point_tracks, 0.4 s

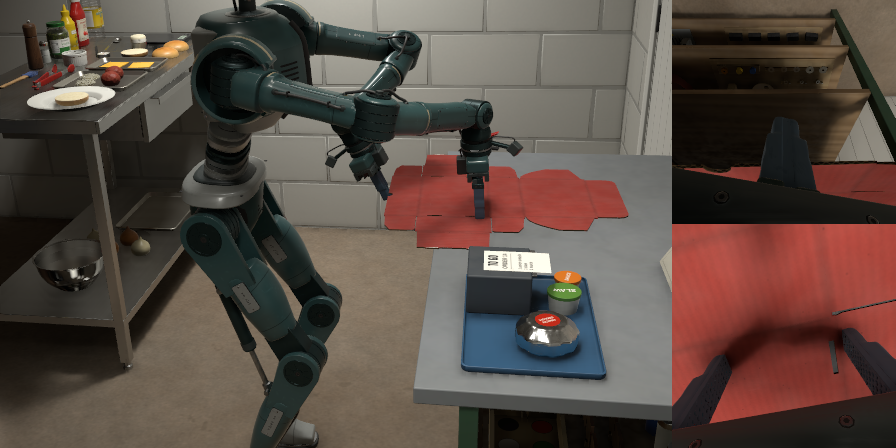R 321 -45 1884, 11 91 40, -14 41 -90, 100. L 122 -72 2046, 47 83 31, 35 -50 79, 0. Base. Camera 757, -4 -91 -41
0: (476.0, 152.1, 1.836)
1: (477.9, 192.8, 1.938)
2: (478.8, 213.4, 1.830)
10: (362.6, 151.1, 2.009)
11: (386.4, 191.3, 2.054)
12: (383.9, 195.2, 2.038)
base: (0.000, 0.000, 0.000)

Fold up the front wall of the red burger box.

0: (475.5, 156.3, 1.844)
1: (477.4, 197.1, 1.945)
2: (478.3, 217.3, 1.835)
10: (368.6, 133.7, 1.991)
11: (391.7, 175.9, 2.032)
12: (389.6, 179.2, 2.015)
